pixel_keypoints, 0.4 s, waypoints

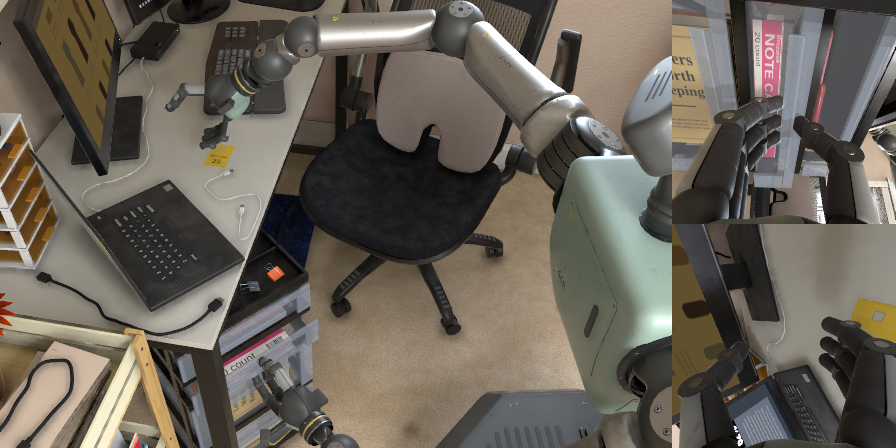R -297 -210 1446, -77 43 48, 64 58 51, 80, tips 0 -49 145, 23 48 146, 0 48 146, -23 48 146. L -139 289 1398, -63 -55 55, 1 -71 -71, 9, tips 0 18 145, 23 -8 147, 0 -8 147, -23 -8 147. Camera 1614, 0 -71 -70

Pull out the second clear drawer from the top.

R396300500336320499374370501t500499500i500501500m500501500r500501500 L466778499429711502430719498t500475487i500515493m500515493r500515493
